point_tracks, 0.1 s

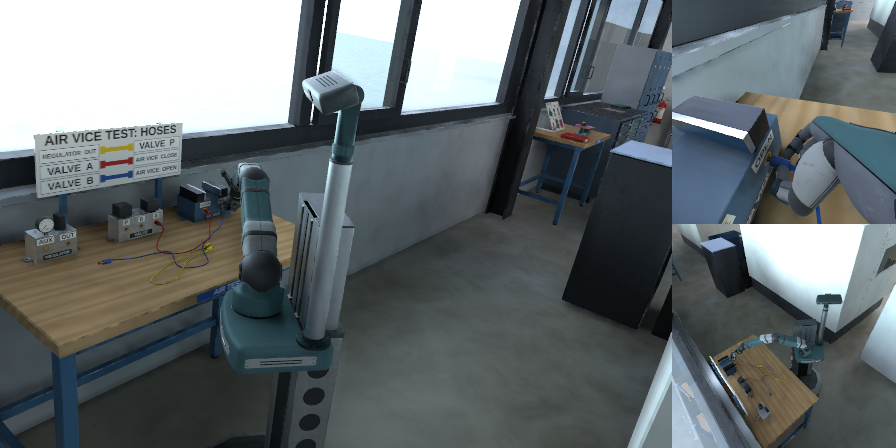R -451 -57 2231, -74 52 44, 53 4 84, 2, tips 16 35 105, 18 59 109, 6 45 63. Base. Camera 861, 15 -92 -36
0: (243.4, 192.9, 2.178)
1: (221.9, 208.7, 2.221)
2: (225.6, 209.1, 2.240)
3: (0.016, 0.035, 0.105)
4: (0.018, 0.059, 0.109)
5: (0.006, 0.045, 0.063)
base: (0.000, 0.000, 0.000)

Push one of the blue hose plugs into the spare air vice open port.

0: (242.4, 192.1, 2.179)
1: (220.9, 207.9, 2.222)
2: (224.4, 208.2, 2.239)
3: (0.021, 0.058, 0.091)
4: (0.024, 0.035, 0.091)
5: (0.006, 0.045, 0.062)
